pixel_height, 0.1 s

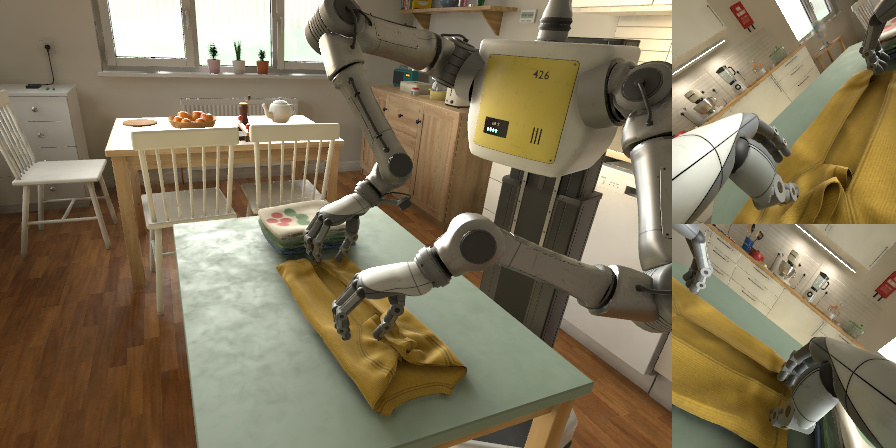R 6 455 845, -20 97 -10, -87 -23 -43, 40, tips 14 23 134, 25 79 135, 7 79 135, -11 80 131. L 67 448 588, -23 97 0, 97 23 2, 39, tips 14 -23 134, 25 -79 135, 7 -78 136, -11 -79 131. Camera 489, 2 41 91, 100 -5 0

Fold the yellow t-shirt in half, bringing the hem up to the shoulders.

R327254034500500500501t500500500i500500500m500500500r500500500 L358326041500500501501t500500500i500500500m500499500r500500500
